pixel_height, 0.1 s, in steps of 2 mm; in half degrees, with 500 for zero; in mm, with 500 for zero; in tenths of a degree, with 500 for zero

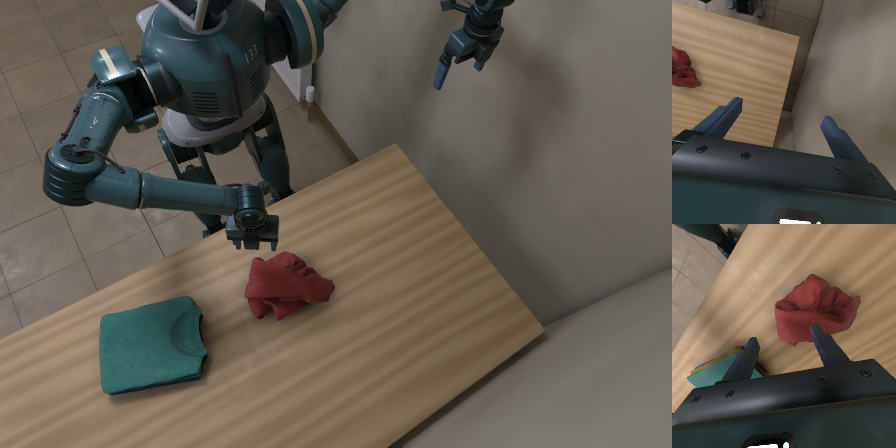R -107 1012 427, -1 100 1, 100 1 -1, 72. L 340 754 751, 0 100 0, 85 0 53, 110. Base. Camera 2010, 7 90 43, 100 -8 0

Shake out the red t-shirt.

R254252478500505500500 L458073628 B500500500
